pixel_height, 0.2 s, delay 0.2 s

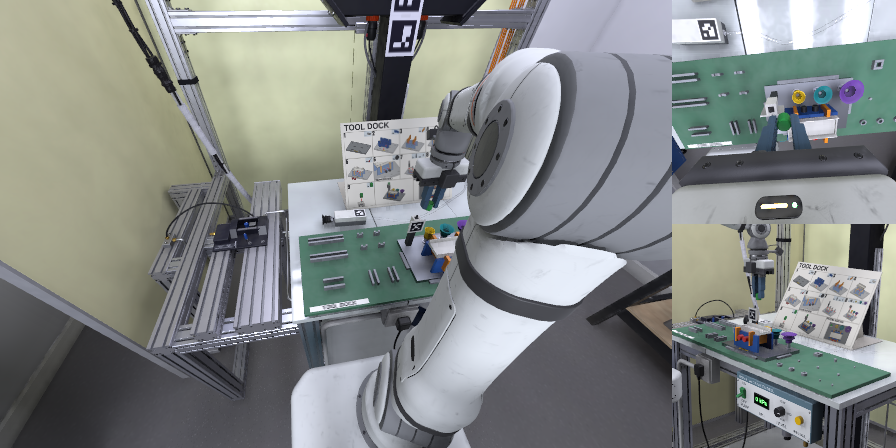R 243 376 468, 2 100 1, 99 -2 16, 19. Camera 562, 0 69 72, 100 0 0

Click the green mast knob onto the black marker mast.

R419207170499500501481
